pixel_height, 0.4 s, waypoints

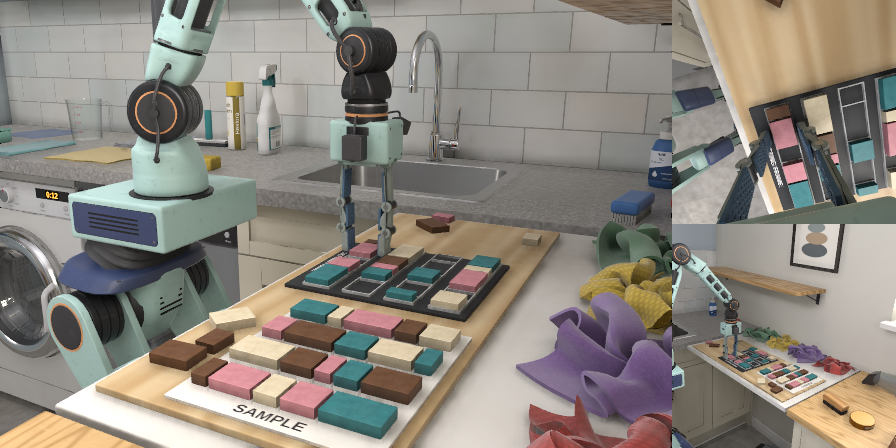R 46 283 954, 1 100 0, 88 -1 -47, 47. Base. Camera 325, 0 26 96, 100 0 0

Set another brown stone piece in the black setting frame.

R379217067500482500500 B500500500
